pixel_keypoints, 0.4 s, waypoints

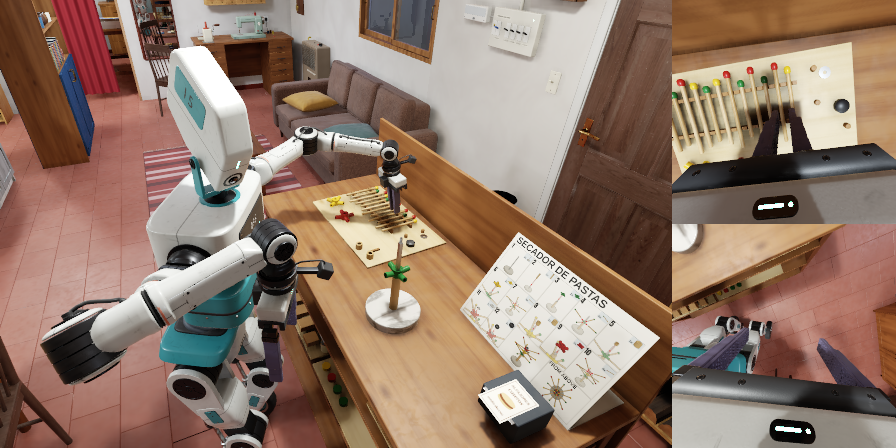R -104 242 816, -1 83 56, -10 56 -82, 128. L 232 -62 1612, 16 77 61, 42 51 -75, 18. Base. Camera 949, 1 -83 -56

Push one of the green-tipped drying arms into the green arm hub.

R443615500455638500439727500 L558440535563480535558473534 B500500500
